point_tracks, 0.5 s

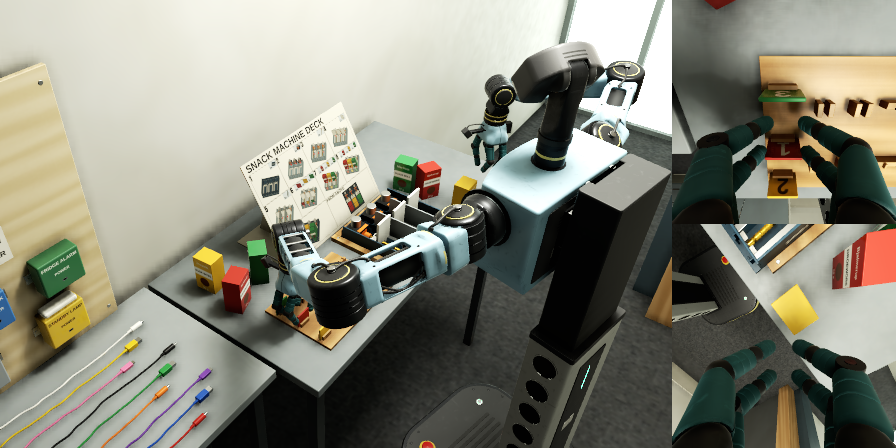R 417 -167 1777, -1 78 63, -32 -60 74, 16, tips 18 -16 131, 19 16 131, -19 16 131, -19 -16 131. L -92 202 1514, 4 80 60, 60 -50 62, 24, tips 19 22 130, 19 -18 130, -19 -27 131, -19 26 131. Base. Camera 1948, 1 -78 -63
0: (492.8, 124.6, 1.702)
1: (489.0, 166.0, 1.764)
2: (482.6, 159.1, 1.790)
3: (0.018, -0.016, 0.131)
4: (0.019, 0.016, 0.131)
5: (-0.019, 0.016, 0.131)
6: (-0.019, -0.016, 0.131)
10: (291.9, 270.6, 1.442)
11: (301.8, 303.6, 1.528)
12: (289.9, 314.4, 1.500)
13: (0.019, 0.022, 0.130)
14: (0.019, -0.018, 0.130)
15: (-0.019, -0.027, 0.131)
16: (-0.019, 0.026, 0.131)
base: (0.000, 0.000, 0.000)

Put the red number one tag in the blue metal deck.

0: (492.8, 124.6, 1.702)
1: (489.1, 166.0, 1.764)
2: (482.6, 159.1, 1.790)
3: (0.018, -0.017, 0.131)
6: (-0.019, -0.017, 0.131)
10: (296.4, 258.7, 1.428)
11: (308.0, 292.3, 1.515)
12: (291.9, 304.3, 1.484)
13: (0.019, 0.025, 0.131)
14: (0.019, -0.025, 0.131)
15: (-0.019, -0.022, 0.131)
16: (-0.019, 0.023, 0.131)
